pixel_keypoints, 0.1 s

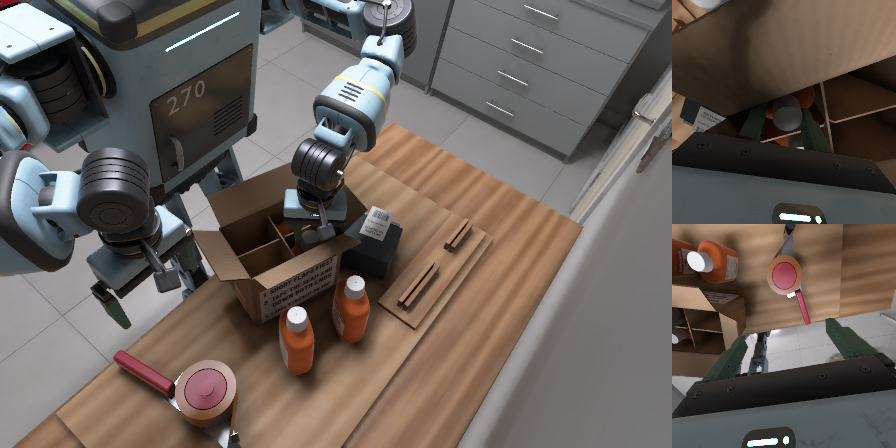R -253 93 673, -7 62 78, -59 60 -53, 110. L -47 31 946, -9 62 78, -100 -6 -7, 44. Base. Camera 938, 8 -62 -78

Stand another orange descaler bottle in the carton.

R304522503360551503287644503 L479461496
